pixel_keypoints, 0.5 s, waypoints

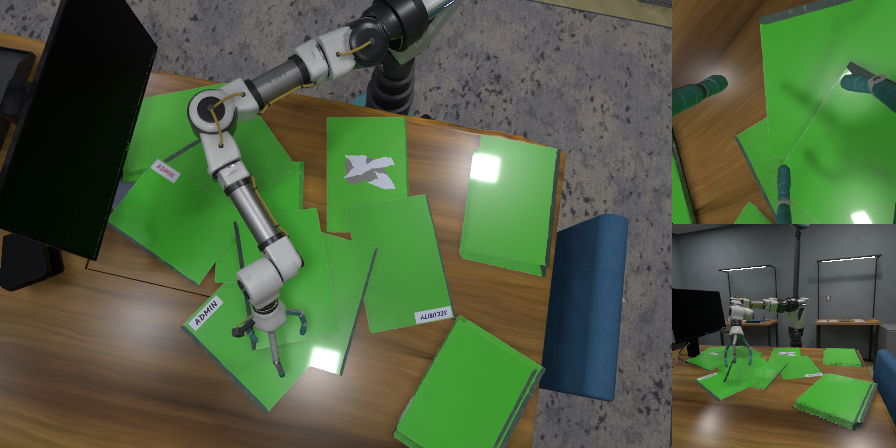R -142 313 1260, 7 67 74, -15 -73 67, 126, tips 0 -69 200, 60 34 200, -60 35 199. Base. Camera 1418, 1 -25 -97

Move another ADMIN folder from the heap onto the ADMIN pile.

R440668556450742552444664552t500500500i500500500m500501500 B500500500
